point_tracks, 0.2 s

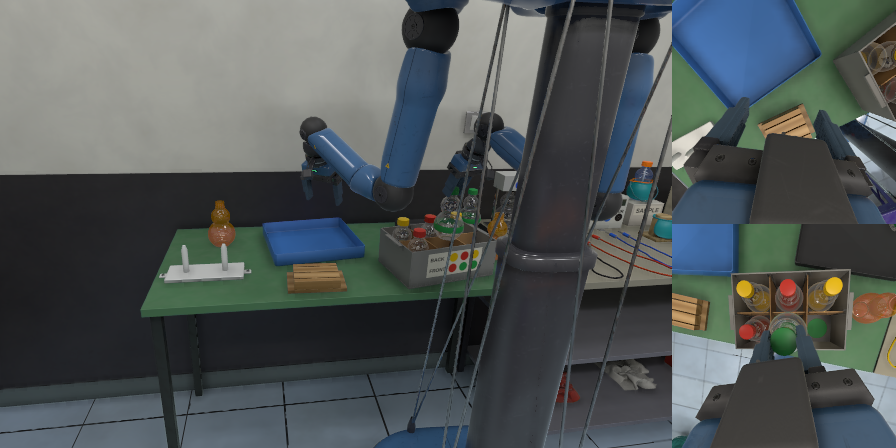R 348 -100 1311, -25 70 67, 86 -15 48, 34. L -38 -82 1361, 11 81 58, 88 19 -43, 94. Base. Camera 636, 3 -94 -35
0: (470.1, 157.2, 1.231)
1: (445.2, 190.6, 1.298)
2: (458.6, 188.4, 1.324)
10: (317.5, 162.0, 1.291)
11: (339.2, 199.5, 1.336)
12: (307.1, 193.5, 1.385)
base: (0.000, 0.000, 0.000)

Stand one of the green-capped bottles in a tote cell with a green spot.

0: (469.6, 163.6, 1.237)
1: (445.1, 196.5, 1.305)
2: (457.8, 194.3, 1.330)
10: (317.7, 162.0, 1.291)
11: (339.3, 199.5, 1.336)
12: (307.2, 193.5, 1.385)
